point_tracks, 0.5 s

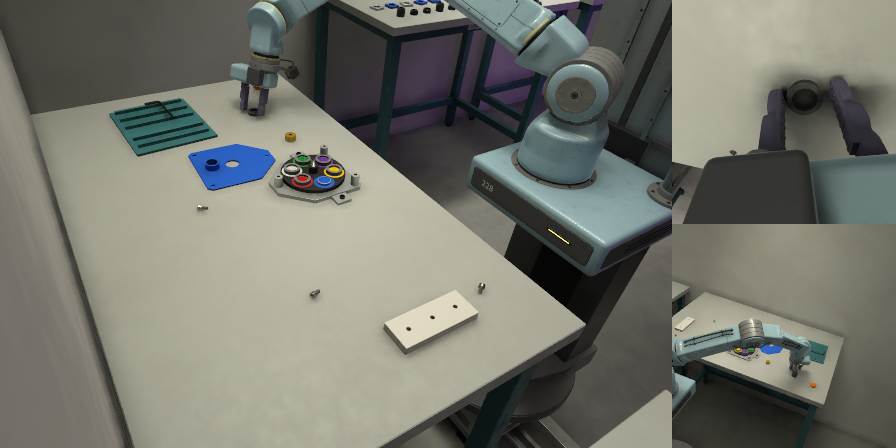R -176 -262 1156, -19 89 41, -88 -34 34, 38. Base. Camera 543, 6 -78 -62
0: (265.2, 54.4, 1.107)
1: (268.8, 111.7, 1.146)
2: (248.1, 105.1, 1.166)
base: (0.000, 0.000, 0.000)

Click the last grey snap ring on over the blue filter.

0: (265.2, 55.0, 1.108)
1: (265.5, 111.2, 1.150)
2: (251.2, 106.7, 1.164)
